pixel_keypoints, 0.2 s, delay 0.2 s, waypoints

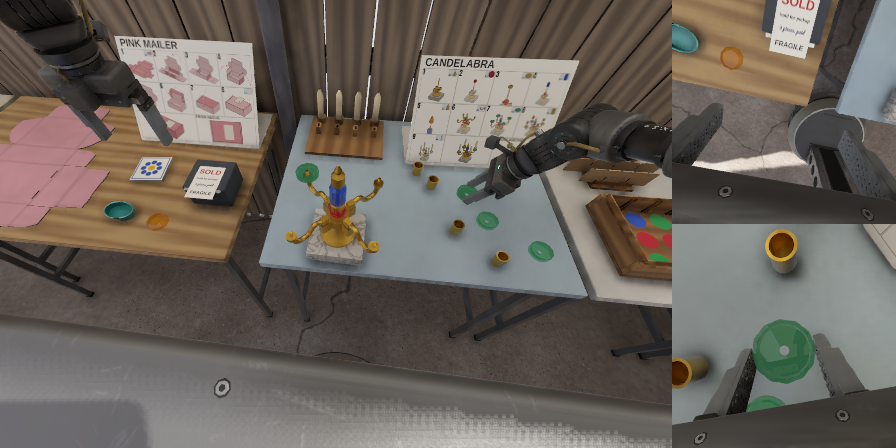R 375 -90 755, -39 33 86, 43 -76 49, 55. L -366 -162 490, 0 54 84, 99 10 -7, 110. Base. Camera 638, 0 -54 -84

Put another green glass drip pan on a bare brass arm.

R664429345616479367622451367 L247264500332370500265361500 B500500500
